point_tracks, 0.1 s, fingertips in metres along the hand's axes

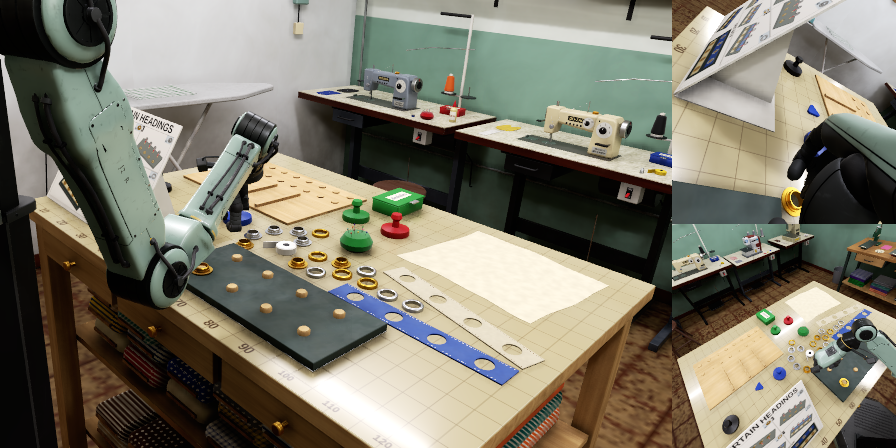R -232 3 1319, -7 93 37, -38 -36 85, 27, tips 22 24 129, 22 88 130, 8 52 89, -13 48 80. Base. Camera 595, 7 -92 -37
0: (228.0, 171.3, 1.275)
1: (230.2, 228.6, 1.299)
2: (225.2, 220.6, 1.339)
3 thumb: (0.022, 0.024, 0.129)
4 index: (0.022, 0.088, 0.130)
5 middle: (0.008, 0.052, 0.089)
6 ring: (-0.013, 0.048, 0.080)
base: (0.000, 0.000, 0.000)

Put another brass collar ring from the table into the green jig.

0: (238.0, 172.8, 1.320)
1: (240.7, 228.0, 1.346)
2: (233.7, 220.2, 1.384)
6 ring: (-0.013, 0.048, 0.079)
